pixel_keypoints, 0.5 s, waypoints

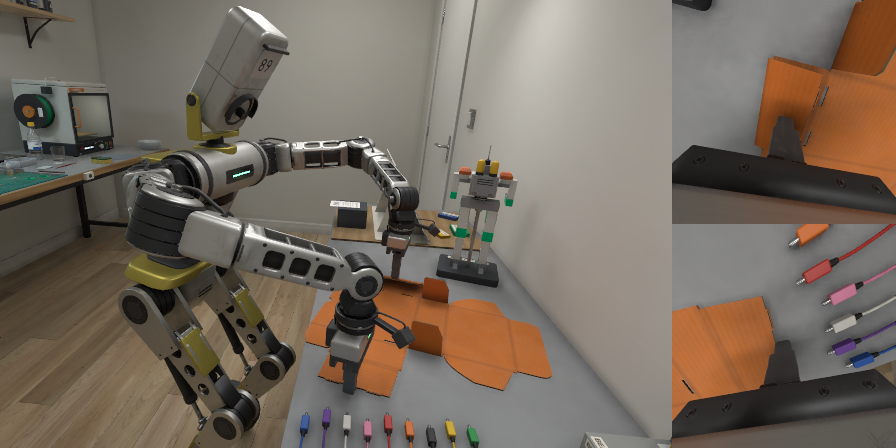R 24 278 661, -6 95 32, -32 28 -90, 0. L 161 133 1035, -6 94 32, -32 29 -90, 0. Base. Camera 488, 6 -94 -33

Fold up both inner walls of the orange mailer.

R519649504515731504512743504 L562527506556590505558585505 B500500500
